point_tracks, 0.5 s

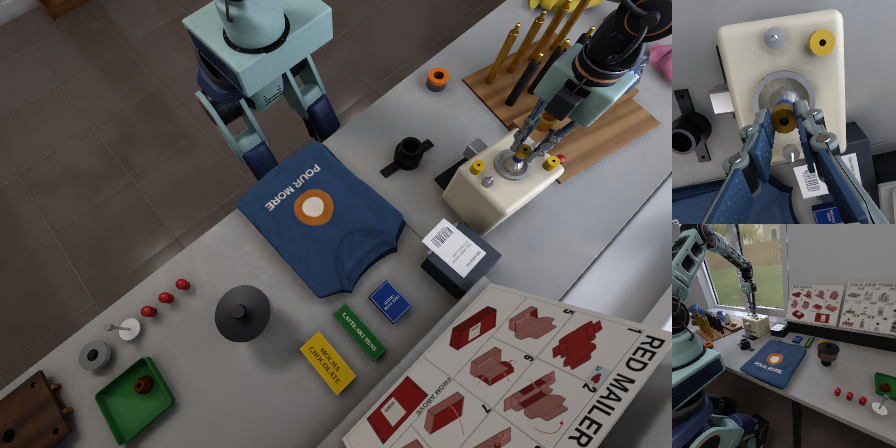R 365 -147 620, 4 36 93, 68 68 -29, 22. Base. Camera 759, -4 -36 -93
0: (566.8, 100.3, 0.508)
1: (517.9, 138.6, 0.626)
2: (536.8, 152.2, 0.614)
base: (0.000, 0.000, 0.000)

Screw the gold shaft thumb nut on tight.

0: (566.7, 99.1, 0.510)
1: (516.2, 135.2, 0.630)
2: (538.4, 153.3, 0.614)
base: (0.000, 0.000, 0.001)
